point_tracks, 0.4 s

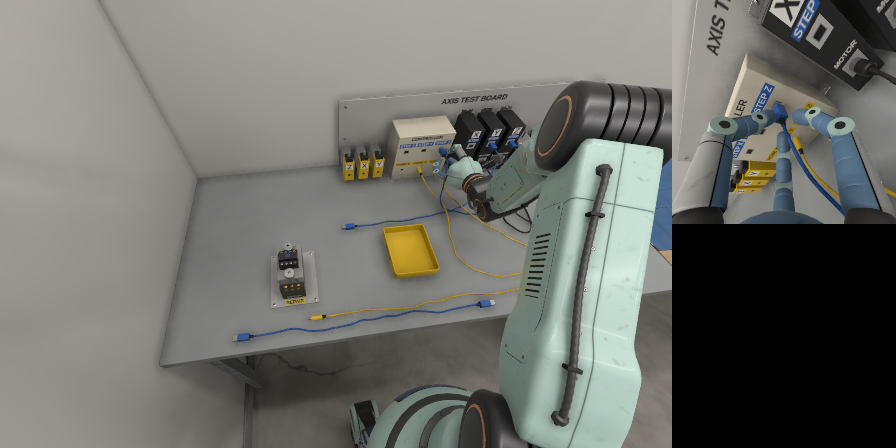R 336 -200 855, -15 -61 78, 3 79 62, 24, tips 0 -19 146, 17 10 147, -18 10 146. Base. Head -8 54. Camera 1542, 0 -59 -81
0: (465.6, 176.1, 0.761)
1: (447.0, 150.6, 0.842)
2: (444.0, 163.9, 0.869)
3: (0.000, -0.019, 0.146)
4: (0.017, 0.010, 0.147)
5: (-0.018, 0.010, 0.146)
base: (0.000, 0.000, 0.000)
head: (-0.140, 0.940)

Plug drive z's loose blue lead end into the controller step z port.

0: (465.4, 176.1, 0.762)
1: (446.5, 152.2, 0.845)
2: (444.1, 162.5, 0.866)
3: (0.000, -0.015, 0.146)
4: (0.011, 0.006, 0.147)
5: (-0.014, 0.008, 0.146)
